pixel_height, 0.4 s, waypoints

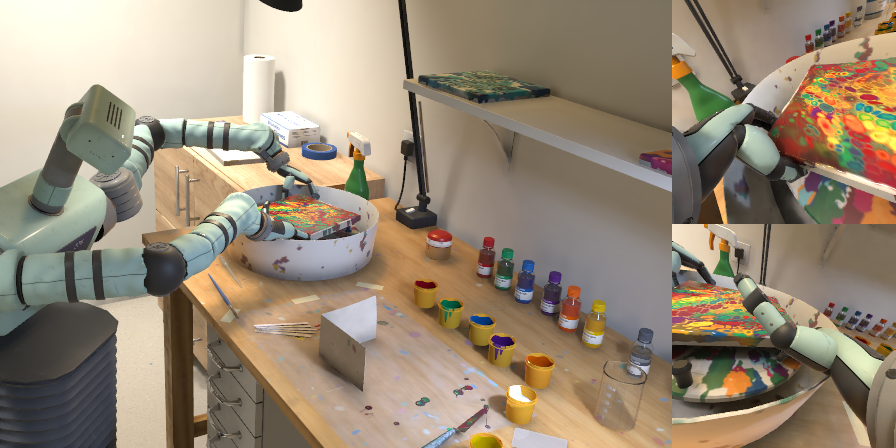R -80 739 1669, 0 85 53, 96 -16 24, 44, tips 99 27 39, 18 60 105, 4 107 101. L -50 733 1921, 6 89 -45, -99 0 -14, 47, tips 12 -9 104, 18 -68 105, 4 -68 105. Camera 799, 2 37 93, 100 -6 0

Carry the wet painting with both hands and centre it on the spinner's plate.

R281248058500500500499t500500501i500501500m501499500 L299207063500500500499t501499500i500502500m500500500
